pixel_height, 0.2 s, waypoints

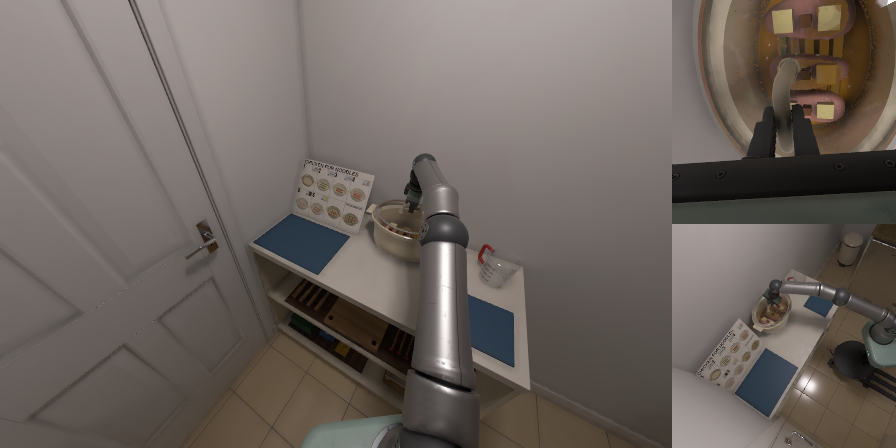R 321 532 784, 9 97 24, -50 25 -83, 15. Base. Head -5 38. Camera 739, 0 62 79, 100 0 0

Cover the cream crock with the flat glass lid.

R411210195500500500492 B500500500 E500499
